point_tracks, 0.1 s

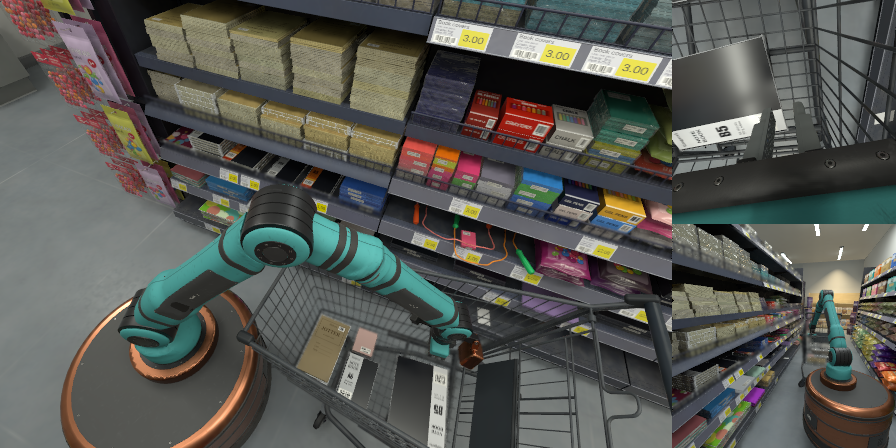R 302 396 981, -4 63 77, 27 -74 62, 22. Base. Camera 1497, 4 -64 -76
0: (440.7, 333.4, 0.888)
1: (428.7, 353.3, 0.968)
2: (429.8, 340.3, 0.994)
base: (0.000, 0.000, 0.000)

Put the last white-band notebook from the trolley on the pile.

0: (434.7, 337.8, 0.934)
1: (423.7, 355.3, 1.016)
2: (425.0, 342.7, 1.041)
